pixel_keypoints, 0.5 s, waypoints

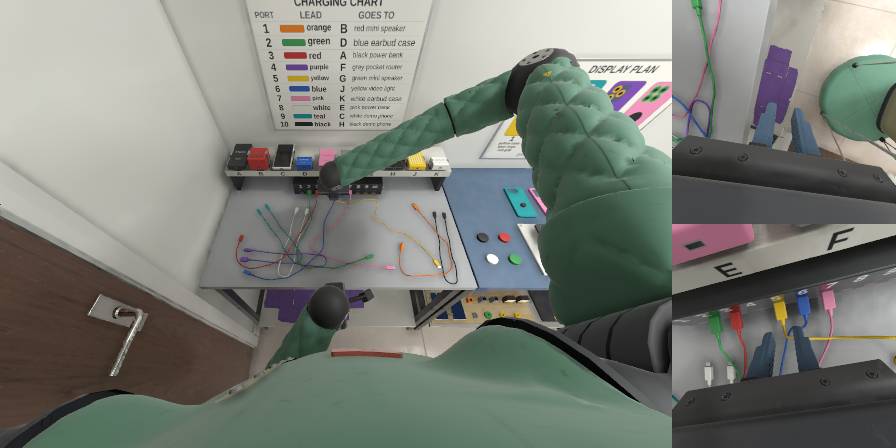R -9 -116 929, 0 15 99, 100 0 0, 25. L 13 238 697, 13 30 94, 6 95 -31, 21. Base. Head -9 54. Camera 1551, 0 -58 -82

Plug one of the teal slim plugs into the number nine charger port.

R474447446469463450477460455 L498620500 B500500500
